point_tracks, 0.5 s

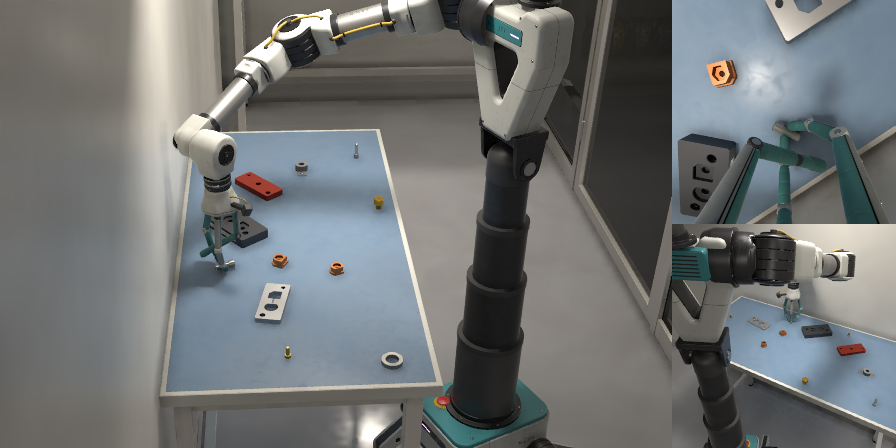R -250 89 2254, 3 85 53, -92 23 -31, 40, tips 0 53 154, 11 7 201, -11 7 201. Base. Camera 2113, 1 -85 -52
0: (220.7, 217.4, 2.190)
1: (238.2, 258.6, 2.263)
2: (213.0, 265.1, 2.244)
3: (0.000, 0.053, 0.154)
4: (0.011, 0.007, 0.201)
5: (-0.011, 0.007, 0.201)
base: (0.000, 0.000, 0.000)

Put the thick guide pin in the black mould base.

0: (220.8, 217.9, 2.191)
1: (238.1, 259.1, 2.265)
2: (213.5, 265.5, 2.246)
4: (0.011, 0.008, 0.198)
5: (-0.011, 0.006, 0.198)
